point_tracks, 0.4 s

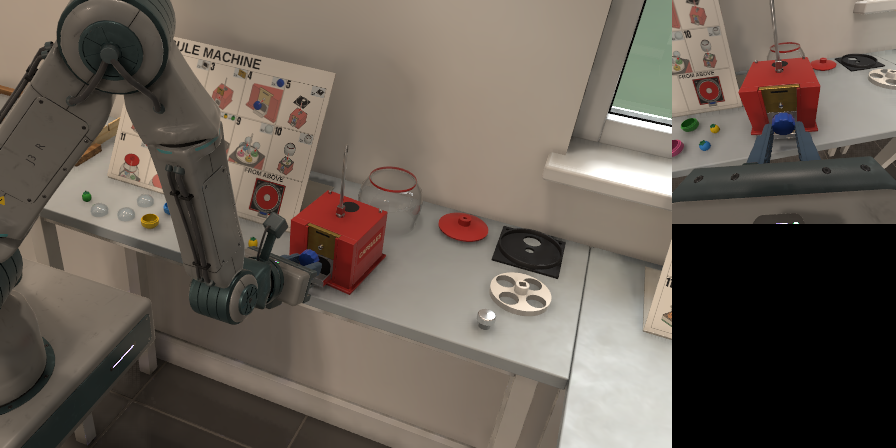R -50 65 1059, 42 -10 90, 87 33 -37, 28. Base. Camera 718, 7 -83 -56
0: (264.2, 277.2, 0.950)
1: (290.2, 258.8, 1.068)
2: (316.5, 269.6, 1.050)
base: (0.000, 0.000, 0.000)

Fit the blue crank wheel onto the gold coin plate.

0: (264.4, 274.3, 0.969)
1: (300.1, 256.8, 1.078)
2: (310.6, 261.3, 1.071)
